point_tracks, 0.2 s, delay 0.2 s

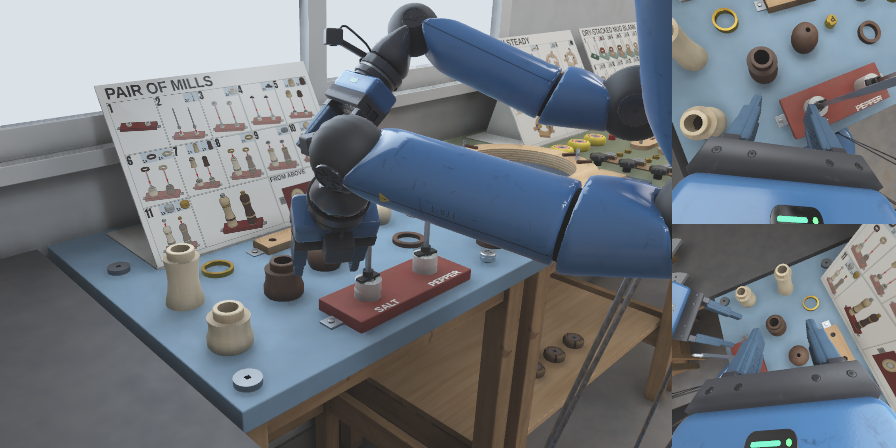R -25 -107 903, -62 78 -6, -49 -33 81, 60. L -13 46 804, -11 51 85, 98 -7 17, 60. Base. Camera 422, 0 -93 -38
0: (369.1, 84.0, 0.910)
1: (331.2, 155.2, 0.870)
2: (305.1, 142.4, 0.935)
10: (335.1, 209.0, 0.701)
11: (355.4, 256.6, 0.810)
12: (293.5, 261.7, 0.797)
base: (0.000, 0.000, 0.000)

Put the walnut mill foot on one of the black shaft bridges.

0: (335.3, 133.3, 0.908)
1: (311.3, 210.1, 0.858)
2: (274.2, 196.1, 0.911)
10: (257.0, 225.9, 0.677)
11: (305.1, 263.4, 0.785)
12: (241.7, 261.5, 0.791)
